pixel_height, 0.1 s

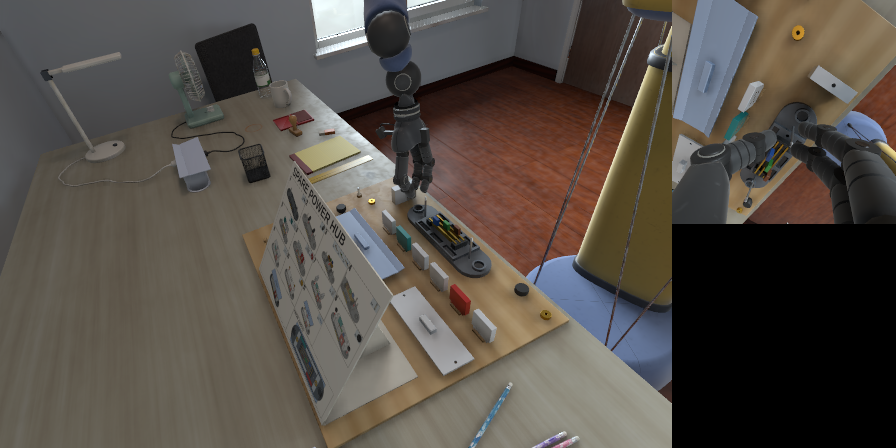R 119 594 803, 6 98 -19, 60 12 79, 23, tips 0 -21 176, 15 28 178, -15 20 178. Camera 707, -9 65 76, 99 13 0

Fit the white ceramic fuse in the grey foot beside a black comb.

R394181109500506499494t500506498i500498498m500496499
